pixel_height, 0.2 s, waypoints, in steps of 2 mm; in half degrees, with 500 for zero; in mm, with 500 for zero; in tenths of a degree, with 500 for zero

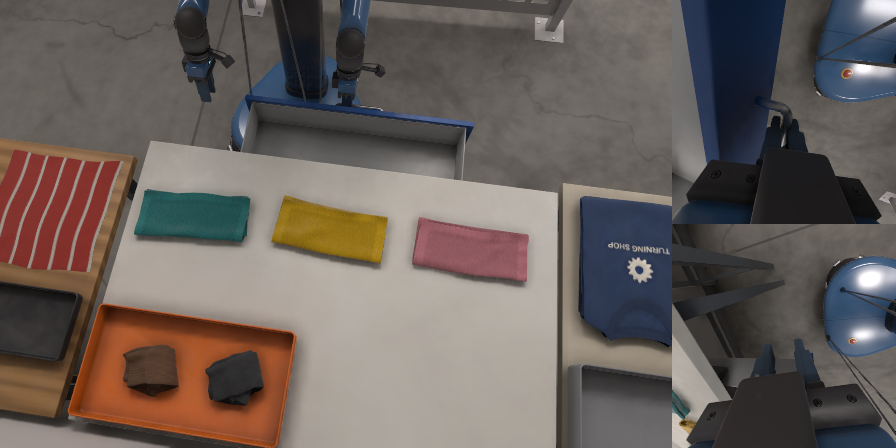R -382 1209 798, -4 96 -27, 14 27 95, 30. L 16 1296 805, -4 97 -24, 13 25 96, 12. Base. Camera 2039, -1 95 32, 100 1 0

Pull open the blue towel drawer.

R207091415500500500500 L347101371503500499488 B500500500
